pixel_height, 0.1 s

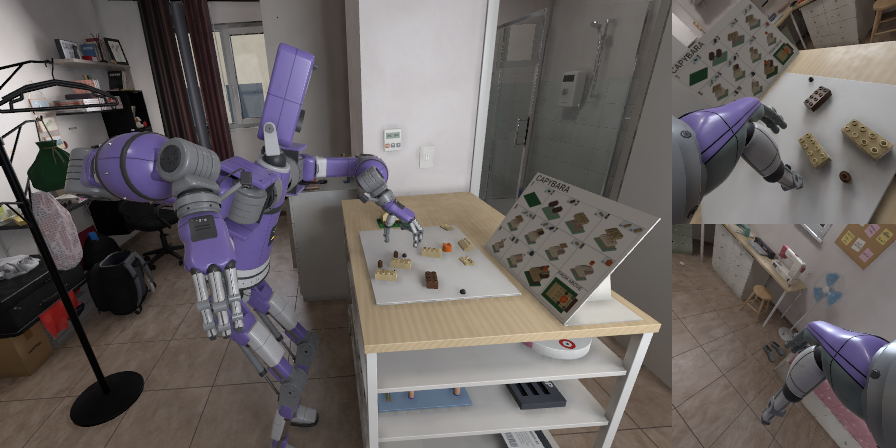R -179 287 415, 0 100 -1, 38 -1 -92, 96, tips 15 -12 123, 21 106 124, 4 106 125, -13 107 122. L 185 467 972, 0 100 0, -92 0 40, 79, tips 15 0 124, 24 -93 126, 6 -94 125, -10 -40 66. Base. Camera 553, -2 38 93, 100 6 0

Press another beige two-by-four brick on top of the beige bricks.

R228302266500500500500t500500500 L400247073500491500499t500500500i500500500m500500500r500500500 B500500500
